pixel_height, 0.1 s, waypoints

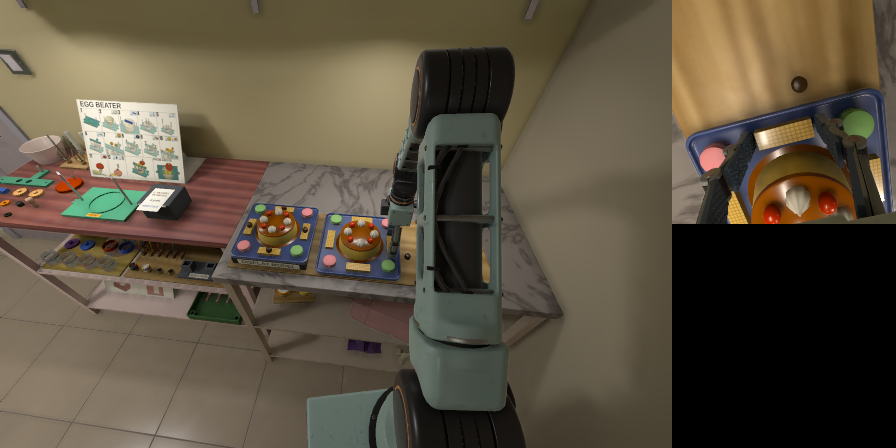R 176 657 544, 0 100 -1, -11 -1 -99, 80. Base. Camera 694, 0 72 69, 100 0 0

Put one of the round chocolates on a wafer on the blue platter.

R393239047500501500500 B500500501
